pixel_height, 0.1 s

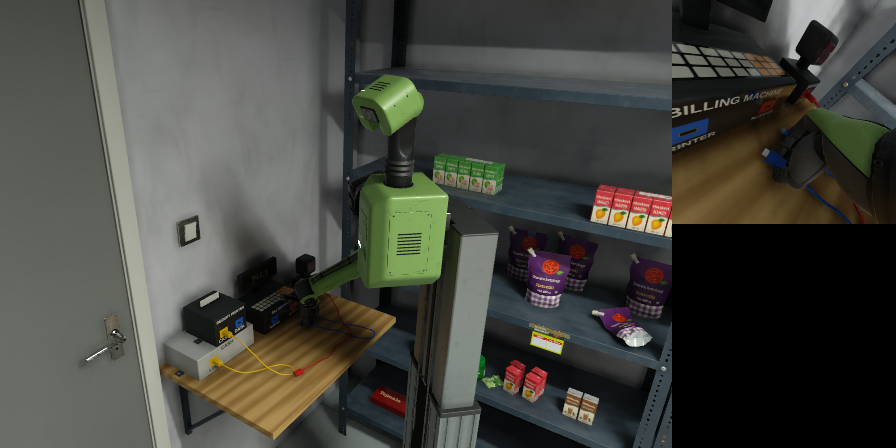R -97 1042 1591, -4 100 2, 16 -1 99, 15, tips 14 29 124, 21 60 126, 4 58 125, -13 54 122. Base. Camera 1057, 0 38 93, 100 -1 0

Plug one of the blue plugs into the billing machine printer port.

R306318023502500499493t501509498i500496498m500499499r500500500 B500500500
